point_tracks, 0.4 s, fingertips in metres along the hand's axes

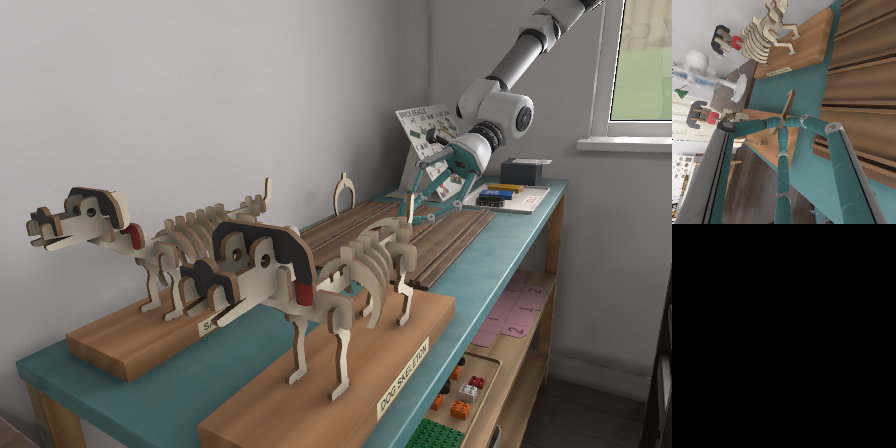R 122 -11 772, -69 67 -27, 50 71 50, 4, tips 0 -12 200, 6 2 199, -6 2 200. Base. Camera 342, -5 -96 -29
0: (449.7, 172.0, 0.804)
1: (403.2, 211.7, 0.766)
2: (408.9, 221.5, 0.778)
3 thumb: (0.000, -0.012, 0.200)
4 index: (0.006, 0.002, 0.199)
5 middle: (-0.006, 0.002, 0.200)
base: (0.000, 0.000, 0.000)

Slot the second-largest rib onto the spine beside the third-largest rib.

0: (444.4, 155.4, 0.799)
1: (400.0, 203.3, 0.779)
2: (408.1, 212.0, 0.793)
3 thumb: (0.000, 0.006, 0.194)
4 index: (0.002, -0.011, 0.196)
5 middle: (-0.002, -0.010, 0.196)
